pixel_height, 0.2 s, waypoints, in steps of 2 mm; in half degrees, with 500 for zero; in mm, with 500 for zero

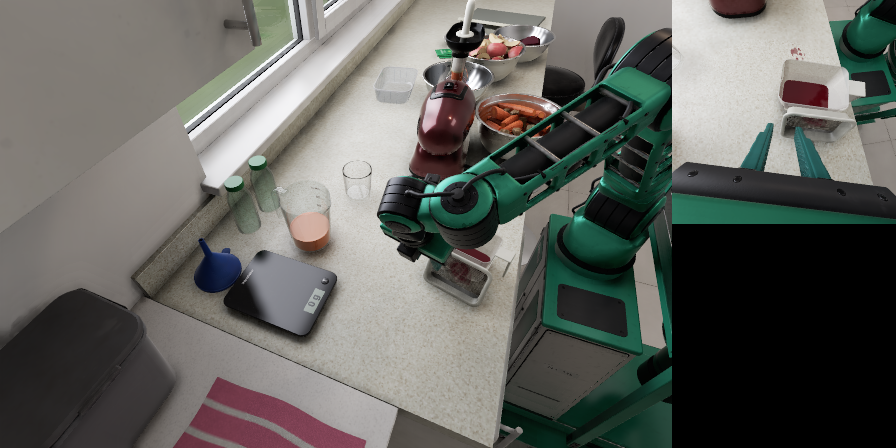R 152 625 470, 28 91 31, 76 -1 -65, 38. Camera 1603, -5 73 68, 100 7 0

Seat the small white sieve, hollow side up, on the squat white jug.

R428260480501500499500
